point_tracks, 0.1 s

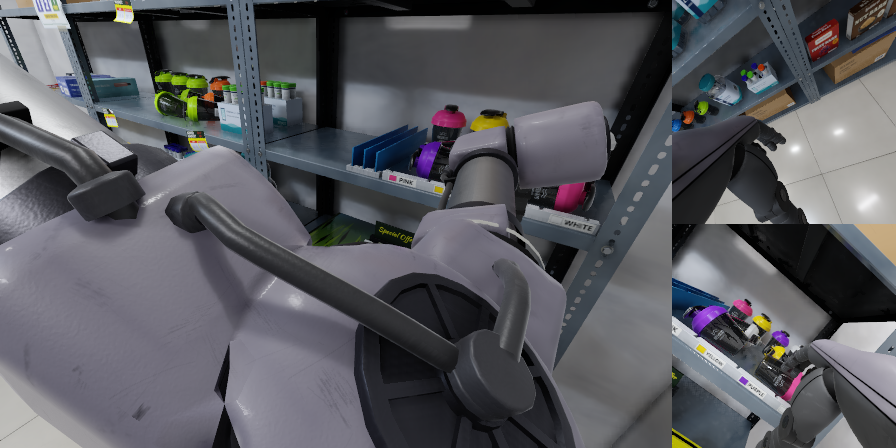R 309 -52 497, 28 55 78, 49 -78 38, 90, tips 15 -6 124, 25 99 126, 5 100 125, -16 100 122, -39 98 106. L -578 235 897, -27 96 6, -24 -1 -97, 96, tips 15 12 123, 26 -105 124, 5 -106 125, -16 -106 122, -40 -102 103. Base. Camera 1529, 3 -86 -50
0: (543.8, 132.9, 0.403)
1: (515.7, 217.1, 0.476)
2: (533.1, 166.7, 0.518)
3: (0.015, -0.006, 0.124)
4: (0.025, 0.099, 0.126)
5: (0.005, 0.100, 0.125)
6: (-0.016, 0.100, 0.122)
7: (-0.039, 0.098, 0.106)
10: (147.7, 264.0, 0.890)
11: (119.9, 308.1, 0.840)
12: (154.2, 298.5, 0.953)
13: (0.015, 0.012, 0.123)
14: (0.026, -0.105, 0.124)
15: (0.005, -0.106, 0.125)
16: (-0.016, -0.106, 0.122)
17: (-0.040, -0.102, 0.103)
base: (0.000, 0.000, 0.000)

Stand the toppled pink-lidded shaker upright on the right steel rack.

0: (571.2, 120.3, 0.384)
1: (533.7, 208.5, 0.461)
2: (552.7, 156.9, 0.500)
5: (0.005, 0.099, 0.125)
7: (-0.039, 0.097, 0.106)
10: (147.7, 264.0, 0.890)
11: (119.8, 308.1, 0.840)
12: (154.1, 298.5, 0.953)
